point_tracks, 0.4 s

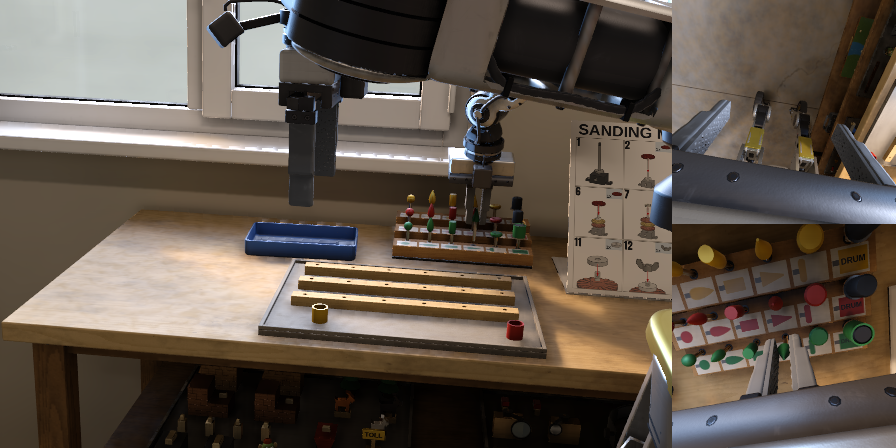R 253 -14 1579, -2 88 47, 100 6 -7, 13. L -21 -44 815, -4 96 28, 16 -27 95, 110. Base. Camera 502, 4 -96 -28
0: (481.5, 154.4, 1.523)
1: (465.7, 215.0, 1.580)
2: (484.2, 216.1, 1.578)
10: (317.2, 45.2, 0.781)
11: (324.8, 161.6, 0.877)
12: (299.3, 192.6, 0.753)
base: (0.000, 0.000, 0.000)

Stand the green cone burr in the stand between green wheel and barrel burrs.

0: (481.2, 156.8, 1.526)
1: (467.2, 217.2, 1.583)
2: (482.4, 218.2, 1.581)
10: (317.2, 45.2, 0.781)
11: (324.9, 161.6, 0.877)
12: (299.3, 192.6, 0.753)
